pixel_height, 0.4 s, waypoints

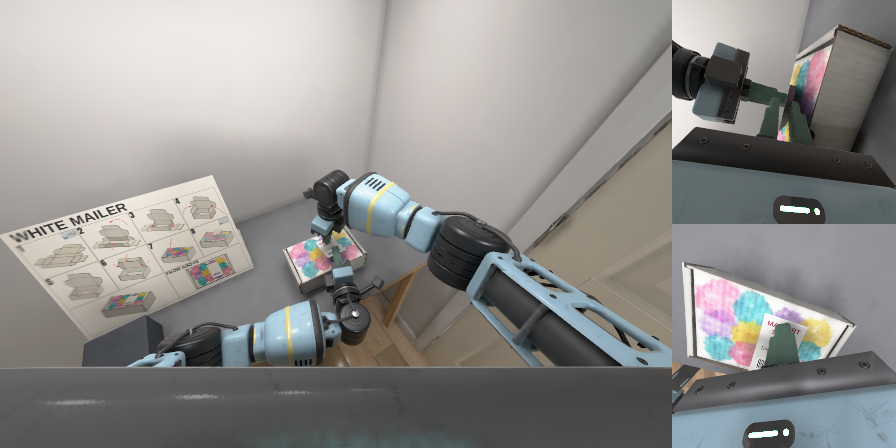R -29 541 439, -10 99 5, 49 1 87, 0. L 0 531 379, -18 10 98, 5 99 -9, 14. Base. Head 0 47. Camera 619, 0 73 68, 100 0 0

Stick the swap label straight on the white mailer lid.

R326239078500501500501 L336260093499501500526 B500500500
